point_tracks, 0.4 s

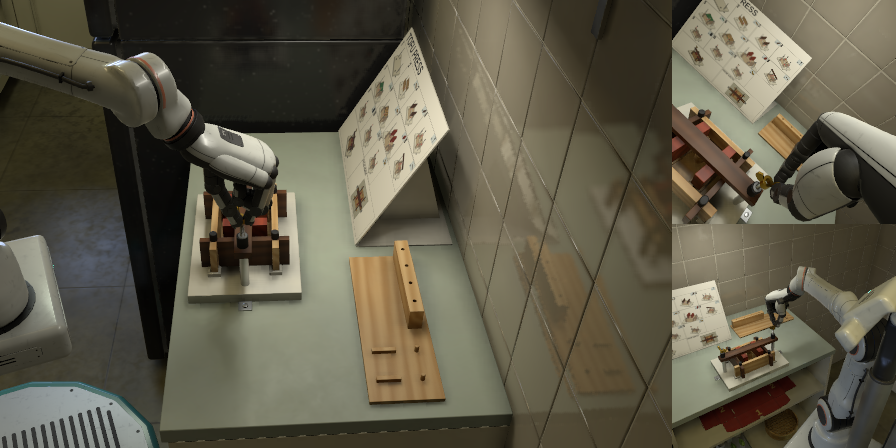R -151 -12 1231, -3 78 62, 97 -13 22, 0, tips 21 56 176, 23 75 178, 9 64 89, -14 61 79, -31 59 72. Base. Camera 950, 3 -78 -62
0: (238.7, 153.6, 1.157)
1: (236.0, 216.2, 1.229)
2: (248.2, 214.6, 1.233)
3: (0.021, 0.056, 0.176)
4: (0.023, 0.075, 0.178)
5: (0.009, 0.064, 0.089)
6: (-0.014, 0.061, 0.079)
7: (-0.031, 0.059, 0.072)
base: (0.000, 0.000, 0.000)

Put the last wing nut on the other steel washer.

0: (234.7, 156.2, 1.160)
1: (236.7, 218.4, 1.234)
2: (248.8, 216.2, 1.237)
3: (0.023, 0.073, 0.170)
4: (0.026, 0.058, 0.171)
5: (0.009, 0.064, 0.088)
6: (-0.015, 0.061, 0.079)
